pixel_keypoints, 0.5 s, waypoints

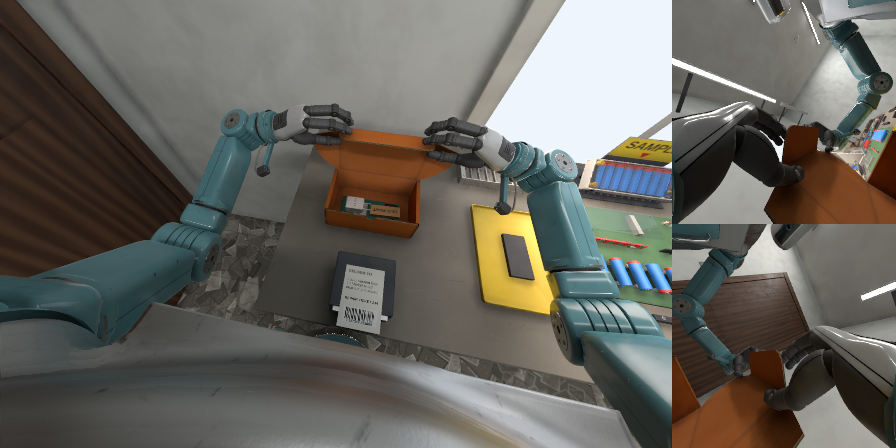R 188 -152 439, -84 -22 50, -45 -23 -86, 45, tips 15 16 124, 21 74 125, 4 78 125. L 10 -183 458, 95 9 31, -32 10 94, 45, tips 15 -16 124, 21 -74 125, 4 -77 125. Base. Camera 1304, 0 -51 -86

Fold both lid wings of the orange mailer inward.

R709375463626386474627354458t500500500i500502500m500500500 L416321493475358500484329487t500500500i499496499m500500500 B500500500
